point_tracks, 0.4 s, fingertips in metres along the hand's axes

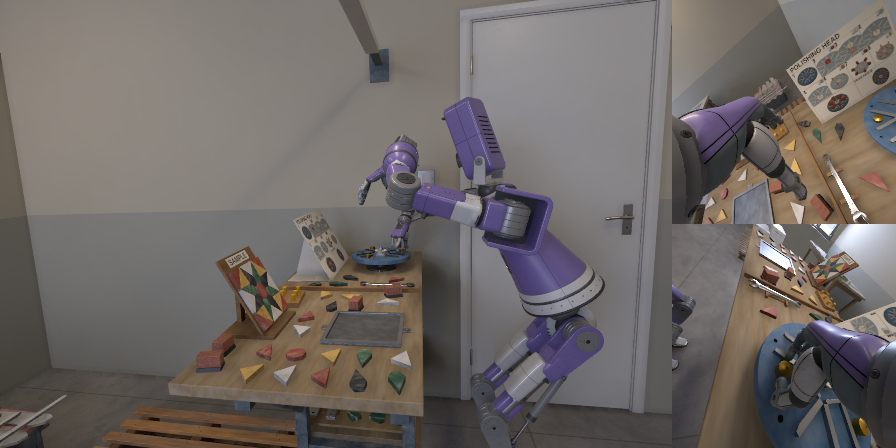R 302 131 1809, 5 99 15, -61 15 -78, 18, tips 17 24 107, 17 70 107, 6 43 74, -10 40 66. L 156 -87 1477, 5 99 15, 98 -2 -21, 96, tips 15 12 123, 21 -106 124, 4 -106 125, -13 -107 122. Base. Camera 480, -5 -99 -15
0: (400.2, 225.8, 1.791)
1: (402.8, 250.7, 1.824)
2: (398.9, 252.4, 1.794)
3 thumb: (0.017, 0.024, 0.107)
4 index: (0.017, 0.070, 0.107)
5 middle: (0.006, 0.043, 0.074)
6 ring: (-0.010, 0.040, 0.066)
10: (375.6, 167.6, 1.459)
11: (392.2, 199.5, 1.465)
12: (361.3, 200.3, 1.489)
13 thumb: (0.015, 0.012, 0.123)
14 index: (0.021, -0.106, 0.124)
15 middle: (0.004, -0.106, 0.125)
16 ring: (-0.013, -0.107, 0.122)
base: (0.000, 0.000, 0.000)

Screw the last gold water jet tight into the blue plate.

0: (400.3, 225.8, 1.788)
1: (399.2, 250.7, 1.825)
2: (402.6, 252.4, 1.788)
3 thumb: (0.017, 0.023, 0.107)
4 index: (0.018, 0.070, 0.108)
5 middle: (0.006, 0.043, 0.073)
10: (375.6, 167.7, 1.459)
11: (392.2, 199.5, 1.465)
12: (361.3, 200.4, 1.489)
